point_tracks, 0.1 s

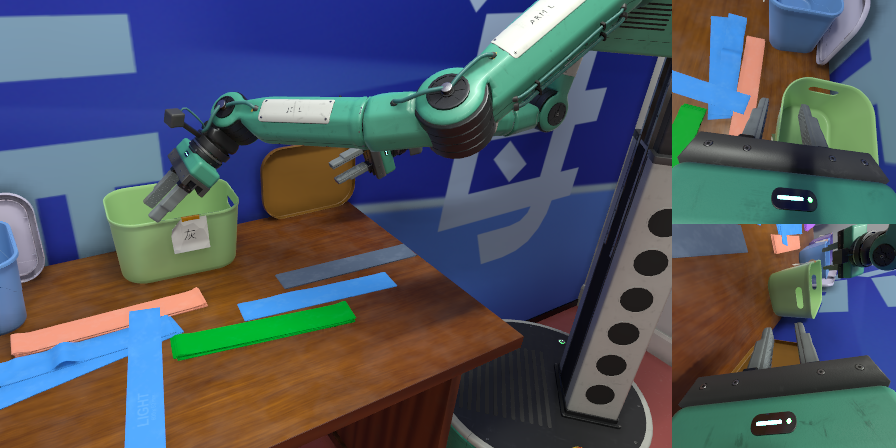R 5 -112 1135, -84 49 -21, -29 -75 -60, 29. L -311 -29 923, -70 71 6, -44 -49 75, 40. Camera 593, 5 -88 -48
0: (384.3, 144.1, 1.160)
1: (340.6, 179.4, 1.149)
2: (334.1, 160.7, 1.120)
10: (201.7, 155.6, 0.916)
11: (150.7, 197.9, 0.945)
12: (157.3, 214.3, 0.900)

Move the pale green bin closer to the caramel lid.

0: (384.2, 144.1, 1.160)
1: (340.5, 179.5, 1.149)
2: (334.0, 160.8, 1.120)
10: (198.8, 168.3, 0.927)
11: (148.5, 209.9, 0.956)
12: (154.9, 226.7, 0.911)
